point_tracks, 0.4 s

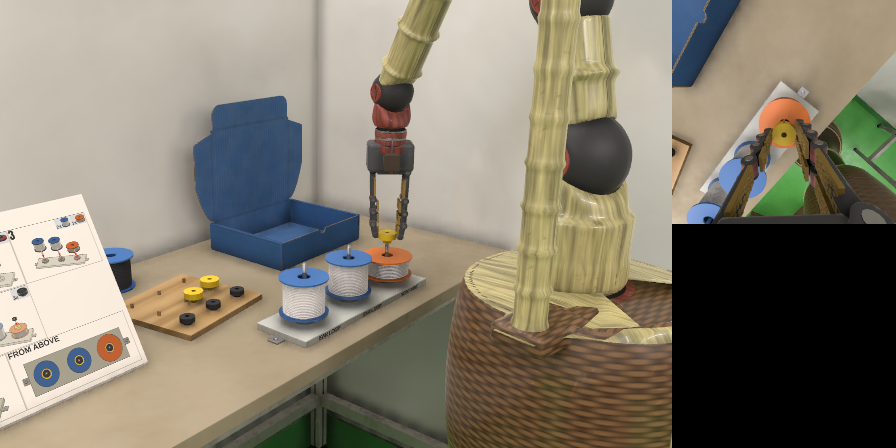R 106 7 1523, -1 95 30, 100 0 3, 36. Base. Camera 596, 1 -95 -30
0: (388.5, 169.4, 1.487)
1: (373.1, 226.2, 1.522)
2: (400.1, 226.3, 1.523)
base: (0.000, 0.000, 0.000)

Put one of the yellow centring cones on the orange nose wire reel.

0: (388.4, 174.2, 1.490)
1: (375.6, 230.8, 1.525)
2: (397.3, 230.9, 1.526)
